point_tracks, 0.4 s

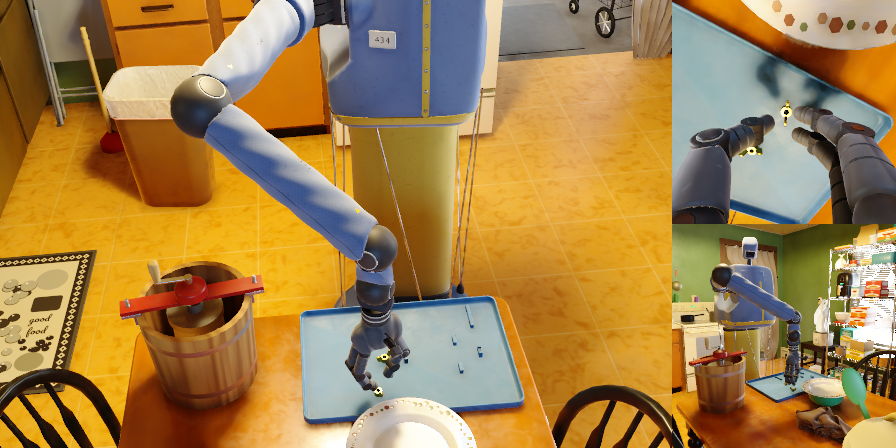R 93 326 1766, 6 78 63, -90 32 -30, 22, tips 0 -23 177, 15 21 178, -15 22 178. Base. Camera 1436, -5 -78 -63
0: (376.1, 335.2, 1.691)
1: (386.4, 369.7, 1.773)
2: (369.2, 376.9, 1.760)
3: (0.000, -0.023, 0.177)
4: (0.015, 0.021, 0.178)
5: (-0.015, 0.022, 0.178)
base: (0.000, 0.000, 0.000)

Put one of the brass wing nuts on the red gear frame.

0: (375.7, 344.1, 1.705)
1: (386.3, 378.0, 1.786)
2: (368.8, 384.9, 1.775)
4: (0.015, 0.022, 0.178)
